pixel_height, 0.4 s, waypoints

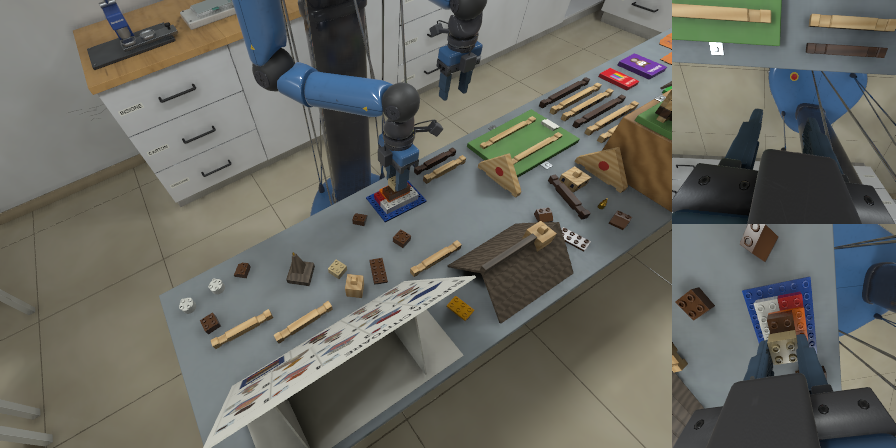R 80 670 622, -1 100 0, -46 0 89, 30. L 252 599 864, 0 100 0, -92 0 -39, 50. Base. Camera 750, -9 80 59, 99 11 0

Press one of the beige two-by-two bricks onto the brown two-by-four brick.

R396181070500500500470 L452090151 B500500500
